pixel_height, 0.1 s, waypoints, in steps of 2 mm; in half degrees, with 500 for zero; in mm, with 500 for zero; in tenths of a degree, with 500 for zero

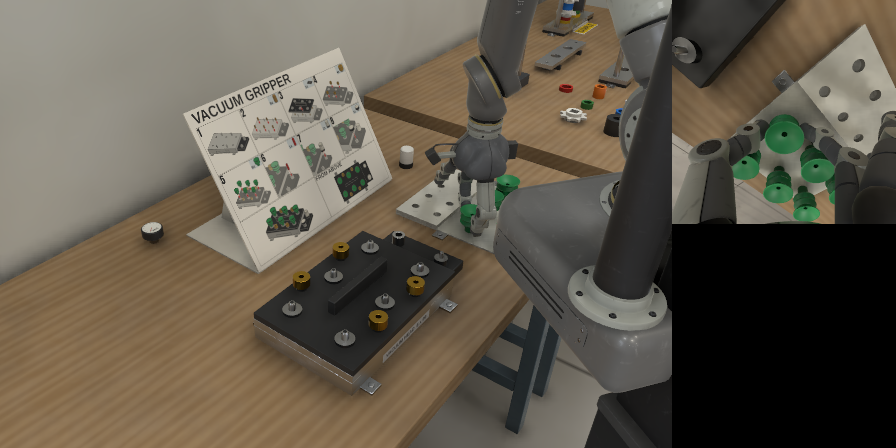R 261 670 1019, 1 100 1, -14 0 99, 39, tips 0 -32 176, 30 123 158, 0 30 178, -30 124 158. Base. Camera 1510, 0 56 83, 100 0 0

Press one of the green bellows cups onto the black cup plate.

R471214420499500501484t500520493i500494505m500469488r500494505 B500500500
